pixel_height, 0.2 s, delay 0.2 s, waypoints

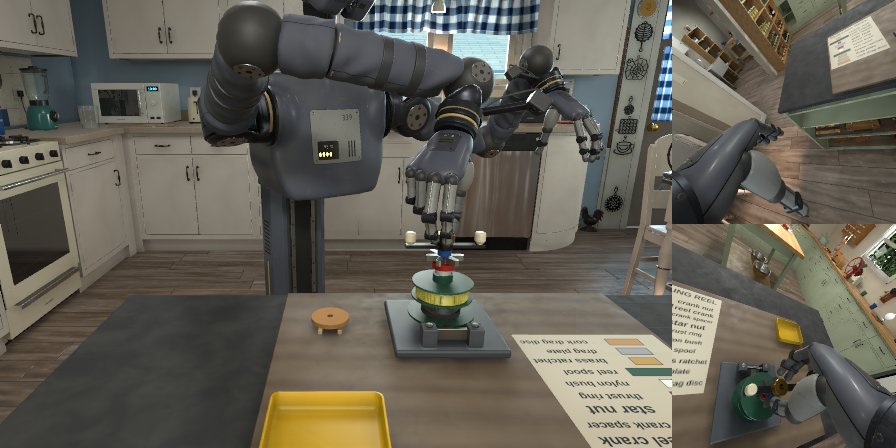R 152 185 596, 0 100 0, -52 0 -85, 32, tips 15 23 124, 24 70 125, 6 70 125, -10 40 66, -22 40 59. L 498 132 1004, 0 100 0, -51 0 86, 96, tips 15 12 123, 21 -106 124, 4 -106 125, -13 -107 122, -28 -104 102. Base. Camera 344, 0 28 96, 100 0 0

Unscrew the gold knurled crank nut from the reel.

R446230159500597501489t500505500i500494500m500494500r500500500l500500500 L561152211 B500500501
